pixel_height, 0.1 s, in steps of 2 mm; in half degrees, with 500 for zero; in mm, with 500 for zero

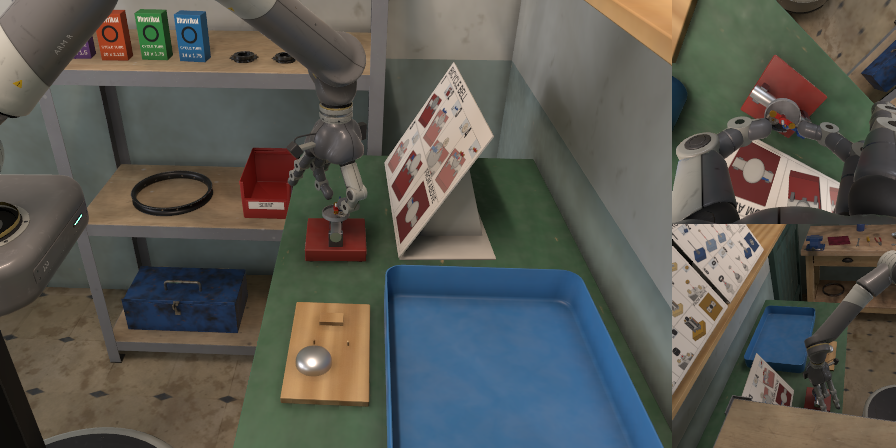R 0 595 1027, 0 100 0, -54 0 84, 32, tips 0 -27 158, 30 116 164, 0 28 161, -30 116 164. Camera 1517, 0 53 85, 100 0 0

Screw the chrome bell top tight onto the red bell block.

R334196469500499500523t500487505i500508493m500510505r500508493
